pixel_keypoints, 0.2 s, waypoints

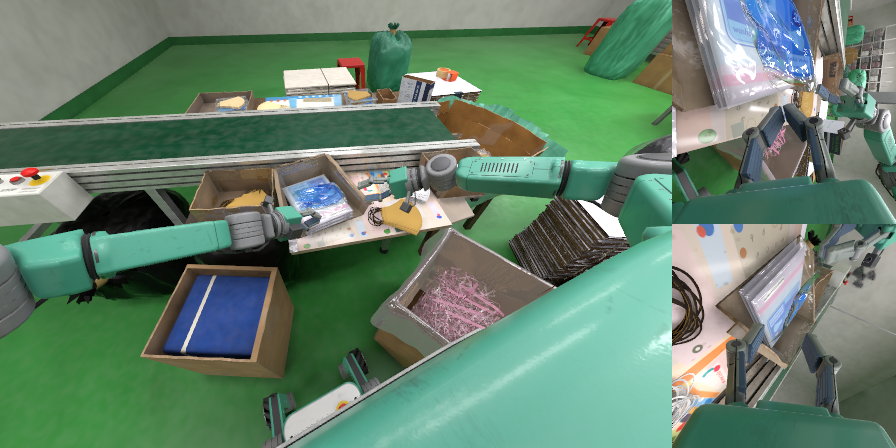R 90 -98 687, -87 16 46, -47 -55 -69, 49. L -57 -17 648, 64 -14 75, 36 -81 -46, 3. Base. Head -25 50. Camera 1234, 0 -64 -77

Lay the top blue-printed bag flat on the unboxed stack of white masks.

R573443479537471483528446472 L445499500480487503478492497 B500500500
